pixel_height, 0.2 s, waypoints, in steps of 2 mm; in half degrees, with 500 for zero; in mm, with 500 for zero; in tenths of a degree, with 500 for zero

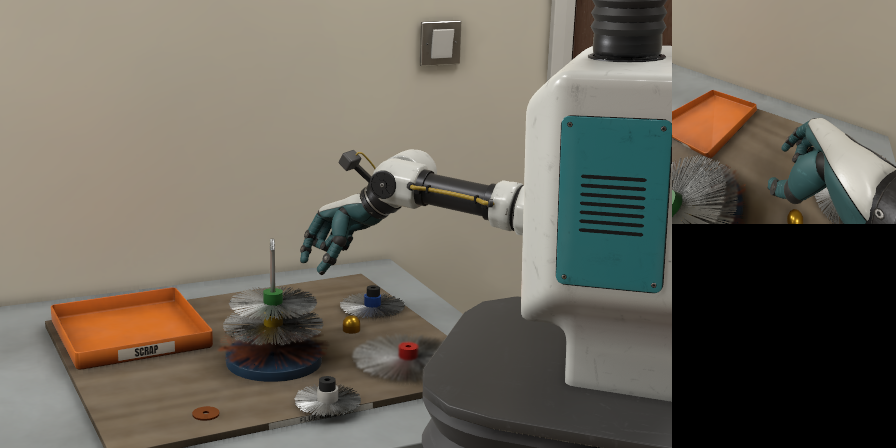R -34 578 1671, -46 85 -26, -49 0 87, 28, tips 15 17 125, 15 76 125, 6 43 74, -9 40 65, -21 39 59. Base. Camera 1468, 0 29 96, 100 0 0

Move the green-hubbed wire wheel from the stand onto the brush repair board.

R303259454499495500499t500500500i500500500m500500500r500500500l500500500 B500500500
